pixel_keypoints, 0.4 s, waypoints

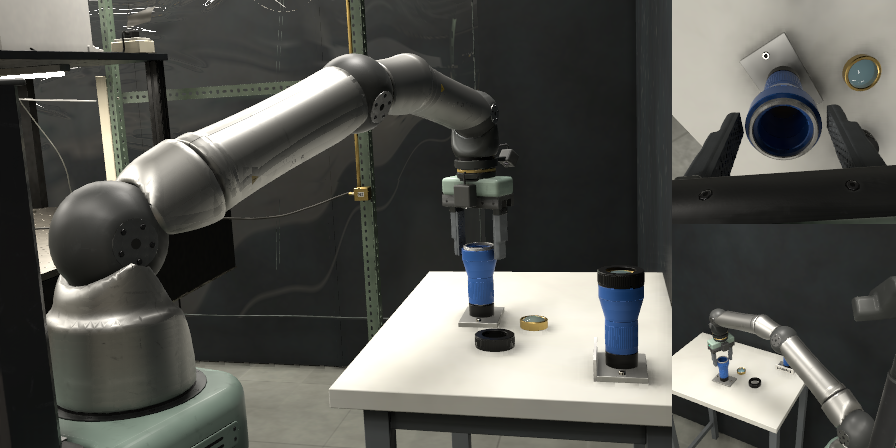R 239 42 1424, 7 99 16, 72 6 -69, 68. Base. Camera 410, -7 -98 -16

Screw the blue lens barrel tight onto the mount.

R640430500625533495658539505 B500500500
